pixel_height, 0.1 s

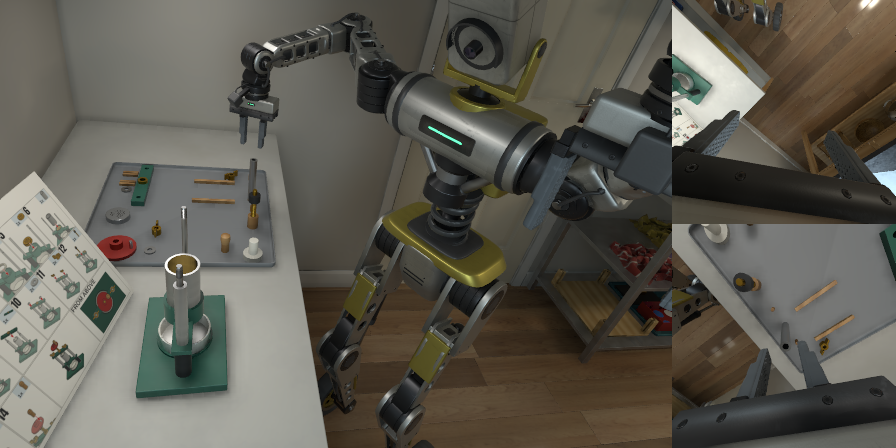R -128 541 1084, 0 100 -1, -98 0 21, 36. L 262 204 303, 0 100 0, 68 0 -73, 110. Base. Camera 739, 10 57 81, 99 -17 0

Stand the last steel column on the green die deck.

R254147171501500499500 L599250535 B500500500
